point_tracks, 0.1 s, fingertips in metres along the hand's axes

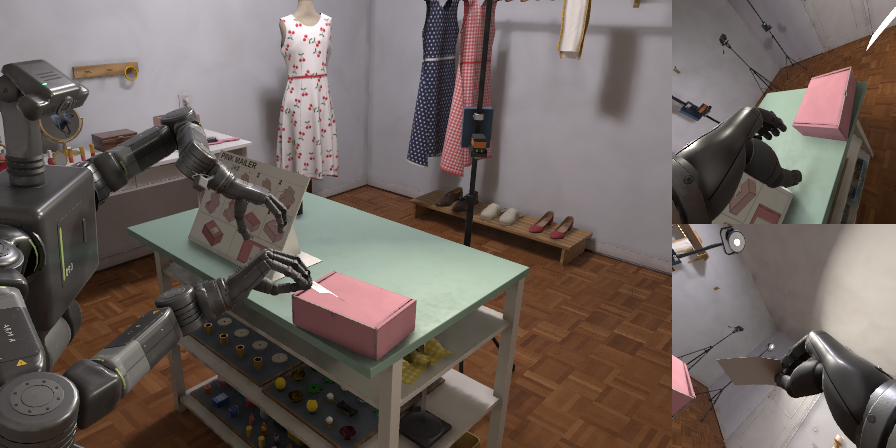R -58 103 1028, 93 28 25, 29 -96 -1, 0, tips 15 39 124, 21 51 125, 4 49 124, -13 47 121, -28 49 110. L -173 17 1334, 21 90 38, -98 22 3, 67, tips 15 -6 125, 21 -88 125, 4 -88 125, -13 -89 122, -27 -89 109. Base. Camera 1516, 0 -93 -37
0: (239.2, 262.3, 0.999)
1: (301.4, 284.9, 1.028)
2: (304.6, 274.5, 1.028)
3 thumb: (0.015, 0.039, 0.124)
4 index: (0.021, 0.051, 0.125)
5 middle: (0.004, 0.049, 0.124)
6 ring: (-0.013, 0.047, 0.121)
7 little: (-0.028, 0.049, 0.110)
10: (248.2, 182.8, 1.289)
11: (244.0, 234.0, 1.335)
12: (279.8, 226.0, 1.332)
13 thumb: (0.015, -0.006, 0.125)
14 index: (0.021, -0.088, 0.125)
15 middle: (0.004, -0.088, 0.125)
16 ring: (-0.013, -0.089, 0.122)
17 little: (-0.027, -0.089, 0.109)
base: (0.000, 0.000, 0.000)

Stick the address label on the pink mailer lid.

0: (252.2, 257.6, 1.035)
1: (312.0, 279.6, 1.064)
2: (315.1, 269.5, 1.064)
3 thumb: (0.015, 0.045, 0.122)
4 index: (0.021, 0.046, 0.124)
5 middle: (0.004, 0.045, 0.122)
7 little: (-0.028, 0.048, 0.110)
10: (255.7, 182.9, 1.287)
11: (248.8, 233.6, 1.335)
12: (285.4, 227.4, 1.331)
13 thumb: (0.015, -0.005, 0.124)
17 little: (-0.027, -0.090, 0.109)
